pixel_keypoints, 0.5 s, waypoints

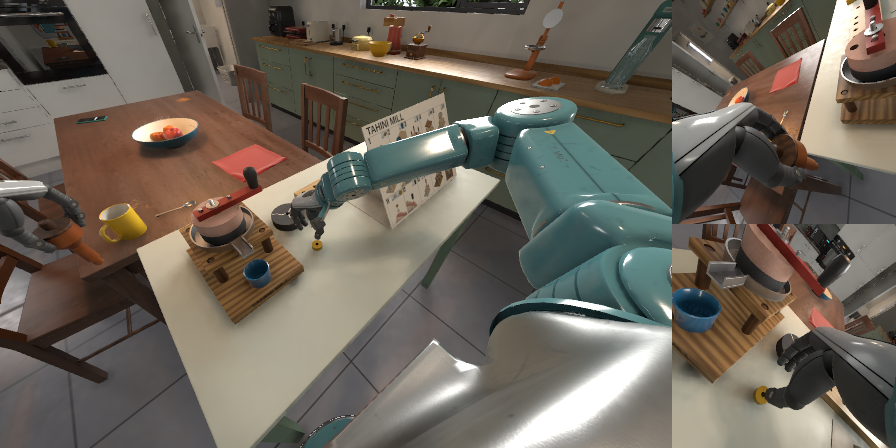R -67 15 569, 0 70 71, -76 -46 45, 39, tips 15 20 124, 21 74 125, 4 74 125. L -503 15 411, 0 70 71, 2 71 -70, 46, tips 15 -14 125, 21 -74 125, 4 -75 125. Base. Camera 497, 0 -70 -71

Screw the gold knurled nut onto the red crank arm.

R475470547488530539470512542t500500500i500500500m500500500 L157426499216526513238496487t501472494i499517496m500509498
